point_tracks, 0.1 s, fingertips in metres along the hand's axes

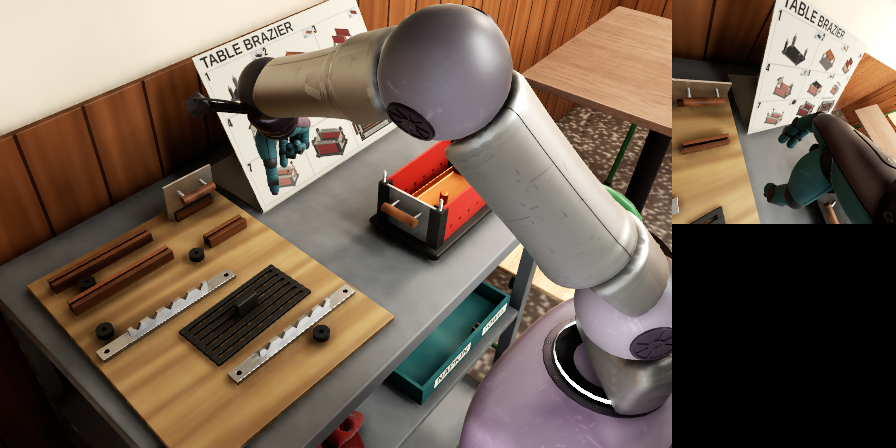R -95 -82 987, 1 77 64, 1 -64 77, 57, tips 15 10 124, 23 82 126, 6 83 125, -10 40 66, -22 39 60. Base. Camera 738, 0 -76 -65
0: (269.5, 104.8, 0.910)
1: (273.3, 186.0, 0.958)
2: (277.5, 158.0, 1.017)
3 thumb: (0.015, 0.010, 0.124)
4 index: (0.023, 0.082, 0.126)
5 middle: (0.006, 0.083, 0.125)
6 ring: (-0.010, 0.040, 0.066)
7 little: (-0.022, 0.039, 0.060)
base: (0.000, 0.000, 0.000)

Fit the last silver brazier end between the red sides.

0: (226.9, 104.2, 0.912)
1: (238.2, 184.9, 0.960)
2: (233.7, 157.6, 1.018)
5 middle: (0.006, 0.084, 0.125)
